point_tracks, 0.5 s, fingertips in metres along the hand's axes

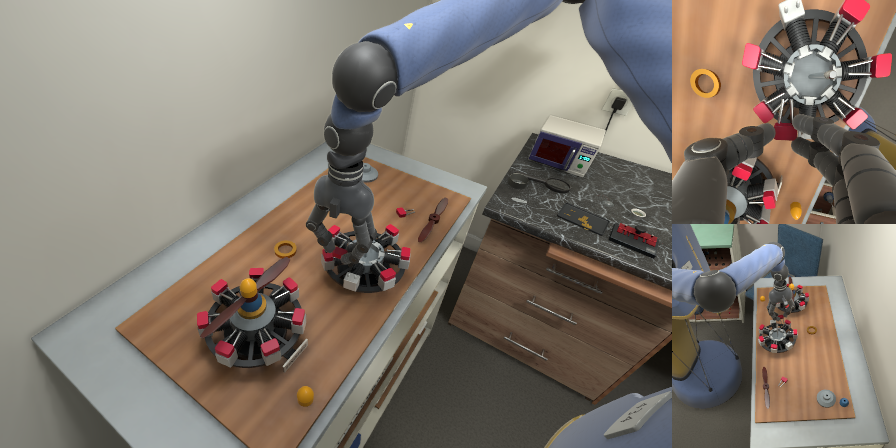R 8 49 763, -5 74 67, 92 29 -25, 19, tips 0 -22 176, 15 20 178, -15 20 178. Base. Camera 672, 4 -75 -66
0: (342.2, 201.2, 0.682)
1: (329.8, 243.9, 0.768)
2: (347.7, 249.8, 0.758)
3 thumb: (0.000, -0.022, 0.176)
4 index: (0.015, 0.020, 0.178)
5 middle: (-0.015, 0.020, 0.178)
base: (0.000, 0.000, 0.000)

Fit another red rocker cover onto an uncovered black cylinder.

0: (355.3, 220.6, 0.671)
1: (345.1, 263.2, 0.755)
2: (356.6, 267.0, 0.748)
3 thumb: (0.000, -0.012, 0.173)
4 index: (0.015, 0.012, 0.175)
5 middle: (-0.015, 0.013, 0.175)
